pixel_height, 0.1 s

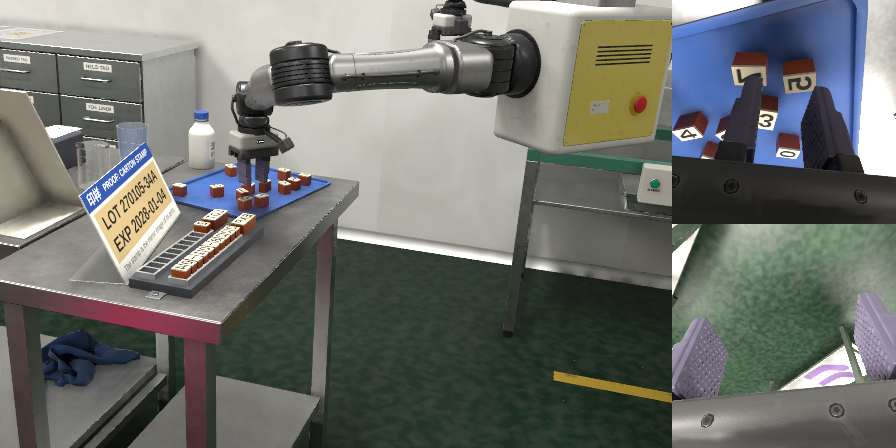R 318 271 2099, 0 100 0, 86 0 51, 94. L -157 494 1608, -1 100 0, -80 -1 -59, 31. Base. Camera 572, 2 35 94, 100 -5 0

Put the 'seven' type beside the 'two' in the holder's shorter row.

R448053301 L258180063500483500500 B500500500
